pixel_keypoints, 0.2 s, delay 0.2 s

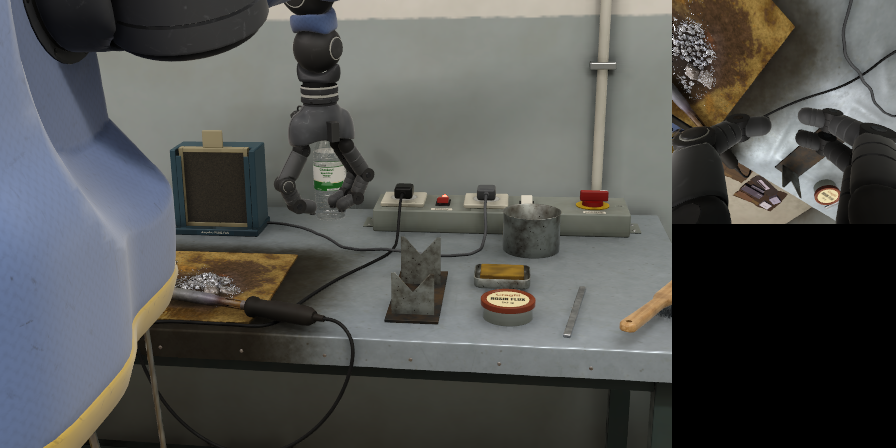R -19 -23 1566, 4 96 29, 88 -17 45, 30, tips 0 -27 159, 15 25 160, -15 25 160. Camera 555, -3 -96 -29

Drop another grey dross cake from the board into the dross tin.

R429393486418507483447497489t500500500i500500500m500500500
